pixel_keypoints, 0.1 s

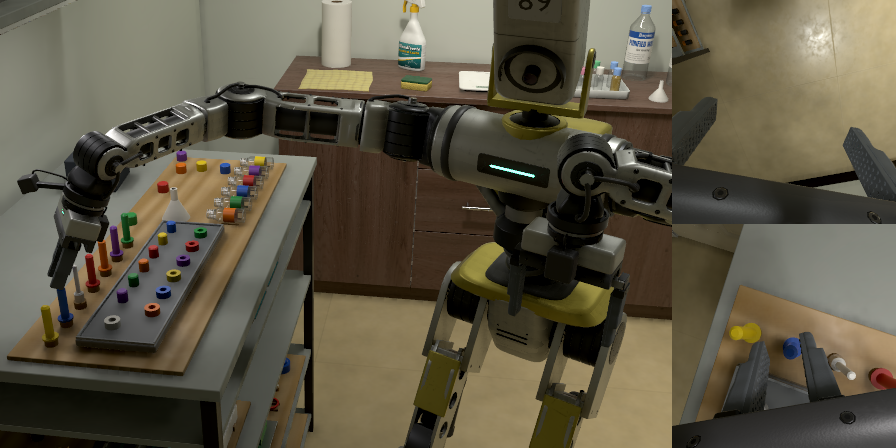R -439 81 1247, -40 88 25, -40 -42 82, 28. L 282 120 992, -1 90 45, 83 26 -50, 110. Base. Camera 1607, 1 -90 -45

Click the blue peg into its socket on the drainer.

R250500513227609513224588513 L736514500
